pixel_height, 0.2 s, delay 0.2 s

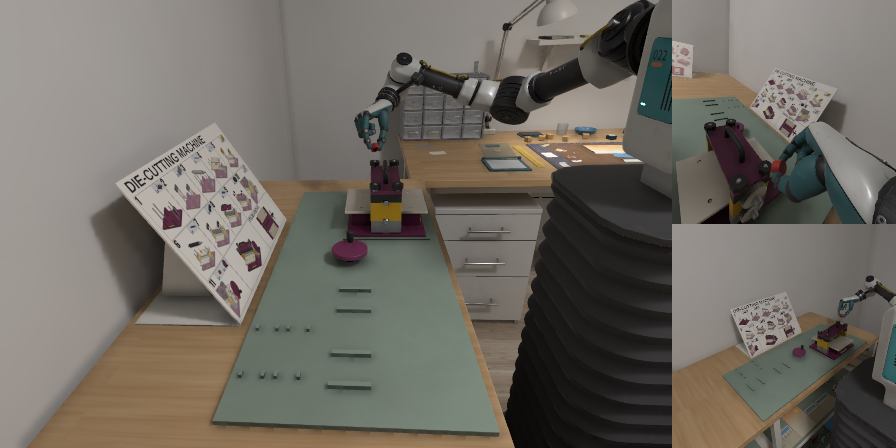R 89 282 1047, -1 85 -53, -84 -29 -46, 6, tips 15 32 124, 15 61 125, 7 45 63, -10 43 56, -22 42 51. Base. Camera 455, -2 44 90, 100 4 0

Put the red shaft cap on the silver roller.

R382150143478517484494t503523492i504478492r500500500l500500500 B500500500
